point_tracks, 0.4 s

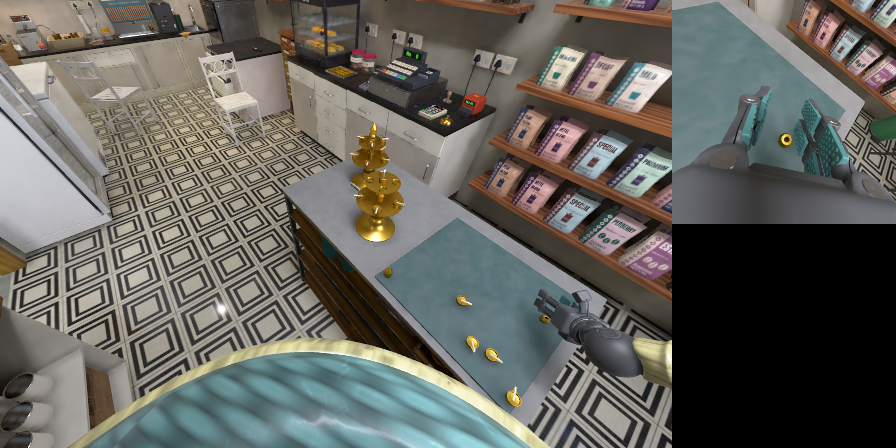R 615 224 717, 29 -13 95, 93 28 -25, 42. Base. Camera 1643, 0 -67 -74
0: (577.9, 322.9, 0.603)
1: (539.4, 297.9, 0.725)
2: (564.3, 305.6, 0.709)
base: (0.000, 0.000, 0.000)

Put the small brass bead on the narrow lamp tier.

0: (580.7, 332.9, 0.616)
1: (542.5, 306.8, 0.738)
2: (567.2, 314.6, 0.722)
